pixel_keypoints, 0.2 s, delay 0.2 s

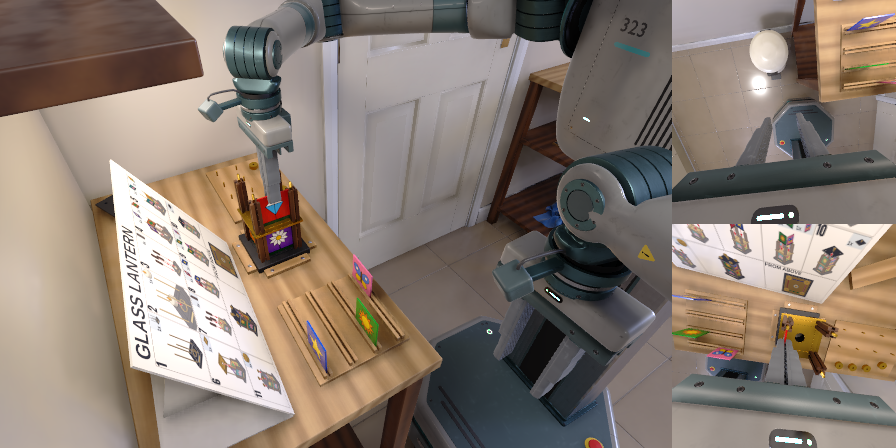R -120 -56 759, 1 76 65, -51 -56 65, 2. L 227 173 485, 1 75 66, -50 -57 65, 46. Base. Camera 630, -1 -75 -66

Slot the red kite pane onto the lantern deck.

R428375505442467497432450514 L720619500 B500500500
